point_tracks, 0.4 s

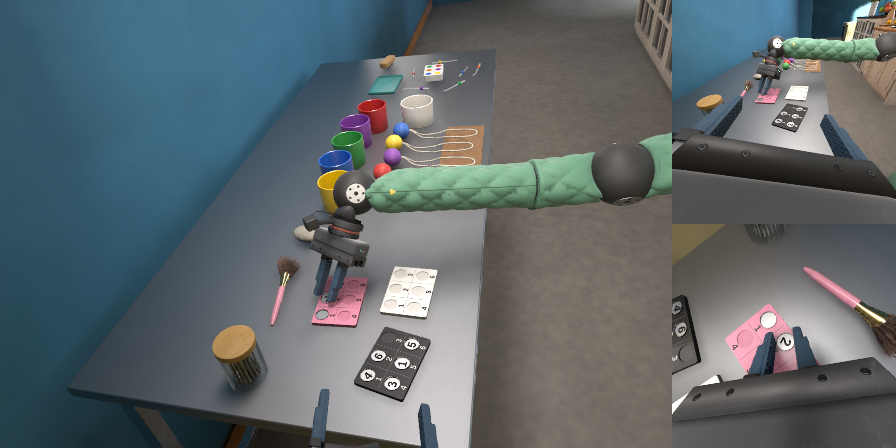R -20 137 984, -28 95 10, -74 -28 61, 25. L 45 221 586, 7 -46 89, 99 15 0, 110. Camera 705, -18 -79 -58
0: (341.7, 234.4, 0.972)
1: (333.1, 295.7, 0.970)
2: (316.7, 287.4, 0.998)
10: (373.3, 506.1, 0.480)
11: (426.9, 416.5, 0.586)
12: (319.1, 400.5, 0.586)

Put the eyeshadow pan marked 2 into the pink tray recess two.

0: (347.8, 236.7, 0.989)
1: (333.0, 296.0, 0.974)
2: (318.7, 288.8, 0.999)
10: (373.2, 506.4, 0.480)
11: (426.8, 416.8, 0.586)
12: (319.0, 400.7, 0.586)
